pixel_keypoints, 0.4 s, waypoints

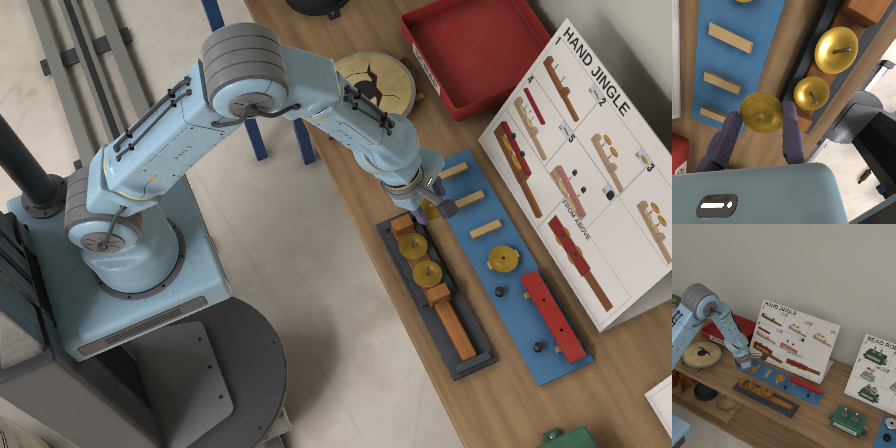R 147 -15 1529, 37 56 74, -52 79 -33, 49. Camera 1454, -10 -45 -89

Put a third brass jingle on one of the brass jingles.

R541437498575482496552524498
